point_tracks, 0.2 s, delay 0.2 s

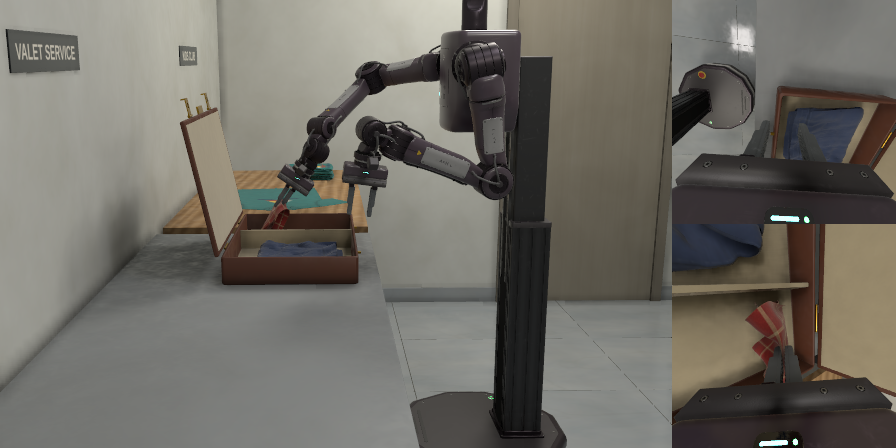R -181 -61 2403, -57 81 17, -82 -55 -13, 3. L 60 -35 1953, -13 95 29, -99 -12 -7, 40. Base. Camera 571, 0 -98 -21
0: (299.2, 172.8, 2.383)
1: (281.0, 205.7, 2.404)
2: (274.9, 201.7, 2.401)
10: (365.2, 164.3, 1.918)
11: (346.9, 208.1, 1.951)
12: (370.0, 210.9, 1.955)
base: (0.000, 0.000, 0.000)

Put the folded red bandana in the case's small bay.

0: (308.6, 178.1, 2.387)
1: (290.5, 211.1, 2.408)
2: (284.0, 206.7, 2.405)
10: (365.2, 164.3, 1.918)
11: (346.9, 208.2, 1.951)
12: (370.0, 211.0, 1.955)
